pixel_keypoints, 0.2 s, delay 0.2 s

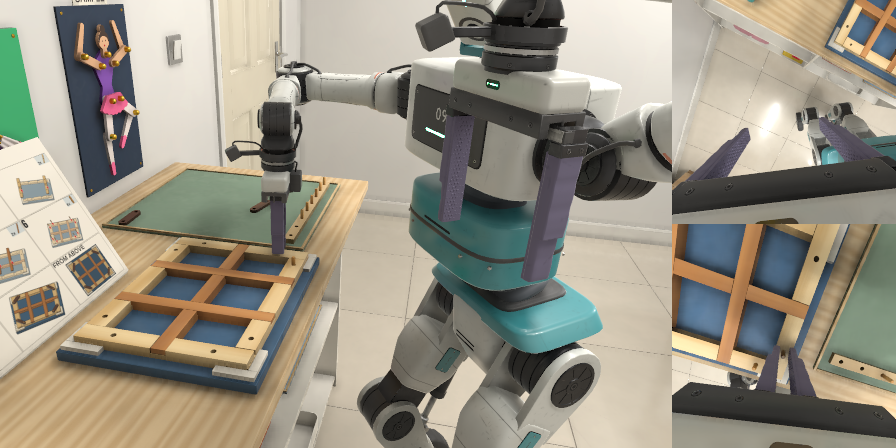R -117 42 1065, -4 91 41, 2 -41 91, 17. L 155 12 532, -3 91 41, -38 -39 84, 128. Base. Camera 537, 3 -91 -41

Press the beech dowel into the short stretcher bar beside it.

R442436492441525495443515490 L670340499
